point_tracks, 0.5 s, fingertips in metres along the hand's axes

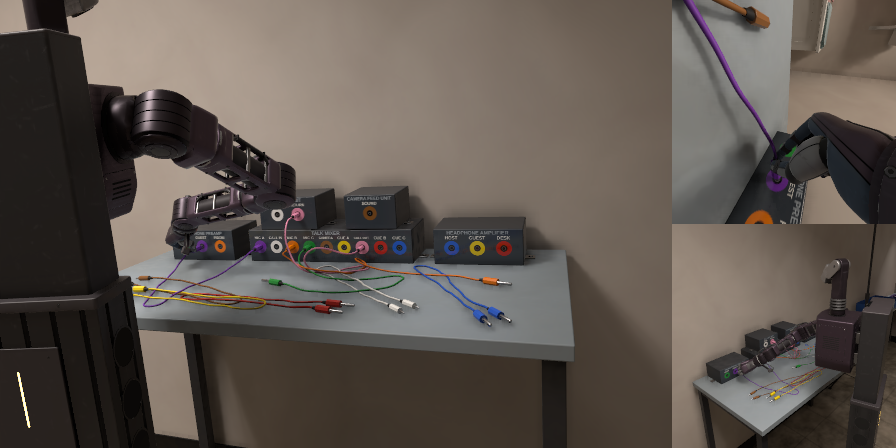R -388 67 1491, 32 45 83, -94 1 35, 0, tips 13 31 104, 14 45 105, 6 37 59, -8 34 53, -18 33 48. Base. Camera 363, -8 -98 -19
0: (163.8, 228.0, 1.391)
1: (192.8, 248.1, 1.487)
2: (186.5, 248.0, 1.494)
3 thumb: (0.013, 0.031, 0.104)
4 index: (0.014, 0.045, 0.105)
5 middle: (0.006, 0.037, 0.059)
6 ring: (-0.008, 0.034, 0.053)
7 little: (-0.018, 0.033, 0.048)
base: (0.000, 0.000, 0.000)

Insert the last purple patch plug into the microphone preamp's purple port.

0: (169.0, 226.1, 1.407)
1: (197.4, 246.1, 1.503)
2: (191.1, 246.0, 1.510)
3 thumb: (0.014, 0.046, 0.098)
4 index: (0.016, 0.031, 0.099)
5 middle: (0.006, 0.037, 0.055)
6 ring: (-0.008, 0.035, 0.050)
7 little: (-0.018, 0.033, 0.045)
